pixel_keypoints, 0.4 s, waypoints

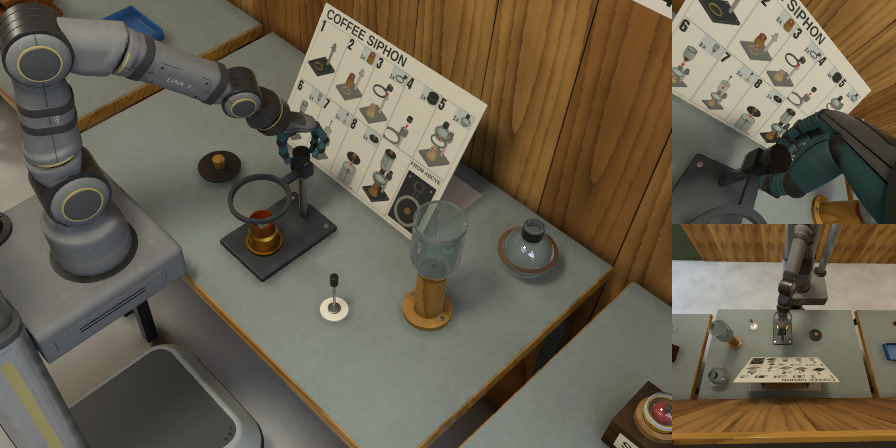R -64 -126 1420, -1 66 75, 89 -33 30, 37, tips 13 15 105, 18 64 106, 4 64 105. Base. Camera 1178, 0 -65 -76

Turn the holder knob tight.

R462316500455408494473377506t500498500i500501500m500500500 B500500500
